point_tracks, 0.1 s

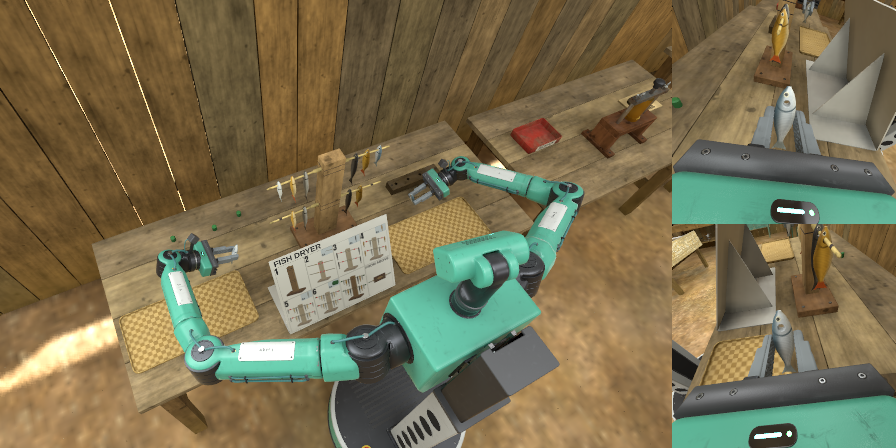R 293 -97 1685, -85 53 2, -48 -77 43, 26. L -344 97 1492, 79 -13 59, 48 73 -49, 26. Base. Camera 1481, 8 -54 -84
0: (440.3, 180.0, 1.683)
1: (416.5, 201.7, 1.675)
2: (409.8, 192.7, 1.695)
10: (196.3, 258.6, 1.421)
11: (234.1, 257.5, 1.481)
12: (229.0, 247.1, 1.503)
base: (0.000, 0.000, 0.000)

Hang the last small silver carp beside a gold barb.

0: (430.1, 176.7, 1.697)
1: (405.8, 195.1, 1.672)
2: (399.8, 186.7, 1.691)
10: (208.1, 248.4, 1.456)
11: (245.5, 243.8, 1.501)
12: (240.8, 234.2, 1.522)
